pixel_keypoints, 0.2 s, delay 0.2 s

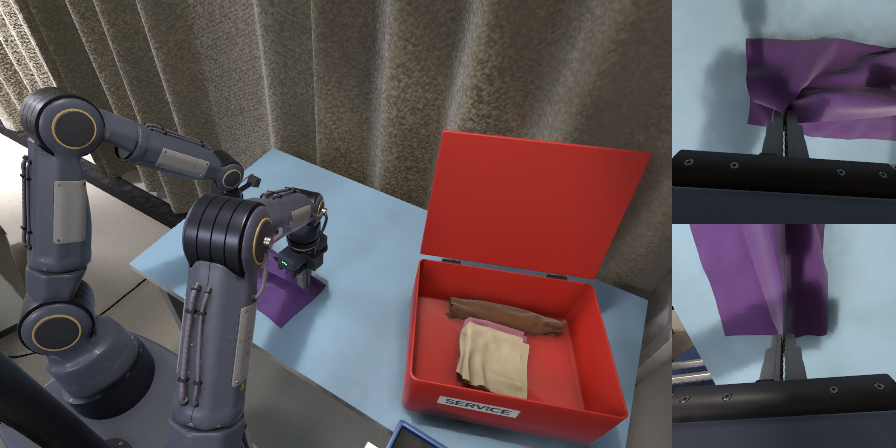R -74 131 988, -4 74 67, 63 -51 59, 2. L -250 50 1059, -5 73 68, 77 46 -45, 2. Base. Camera 868, 0 -70 -72

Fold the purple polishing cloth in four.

R459544495460599501464594496 L387489499397543503393538500 B500500500
